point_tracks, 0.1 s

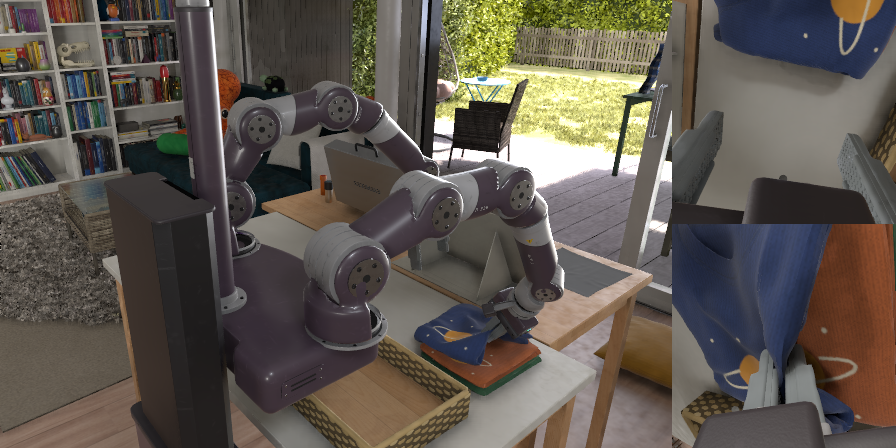R 355 250 1256, -29 61 74, 46 77 -45, 9. L 230 77 1343, 16 89 43, -74 39 -55, 92. Base. Camera 1602, 0 -93 -38
0: (517.7, 306.4, 1.167)
1: (486.0, 326.9, 1.262)
2: (493.3, 337.6, 1.249)
10: (424.6, 210.3, 1.292)
11: (413.9, 264.2, 1.312)
12: (443.1, 244.8, 1.374)
base: (0.000, 0.000, 0.000)

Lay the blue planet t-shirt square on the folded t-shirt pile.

0: (520.9, 309.1, 1.162)
1: (489.0, 330.0, 1.256)
2: (495.2, 339.2, 1.246)
10: (424.6, 210.3, 1.292)
11: (414.0, 264.3, 1.312)
12: (443.1, 244.9, 1.374)
